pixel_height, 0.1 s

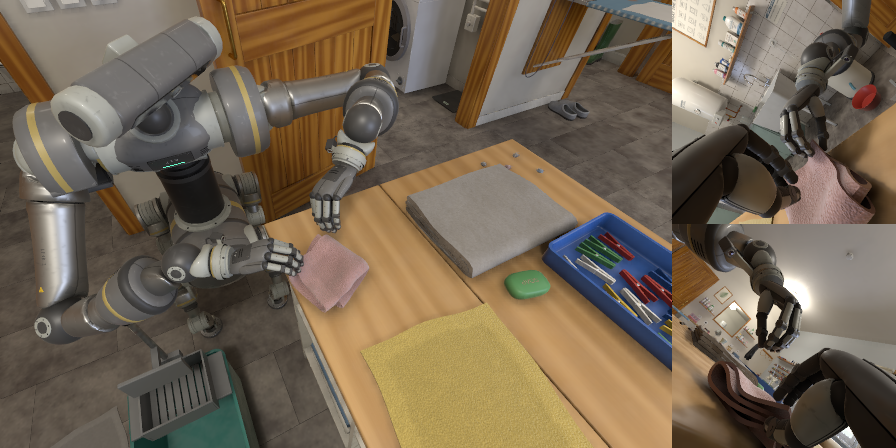R -84 526 372, 79 61 3, 61 -79 3, 18, tips 13 25 104, 18 55 105, 3 57 105, -11 54 102, -24 55 92. L -17 471 425, 4 91 -41, 66 28 70, 1, tips 12 -32 104, 17 -46 106, 4 -46 105, -11 -47 102, -23 -49 92. Camera 563, 0 74 67, 100 0 0

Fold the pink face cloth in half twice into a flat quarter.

R291263036500500500494t500502500i500495500m500495500r500496500l500496500 L327223092500500500501t500500500m500500500
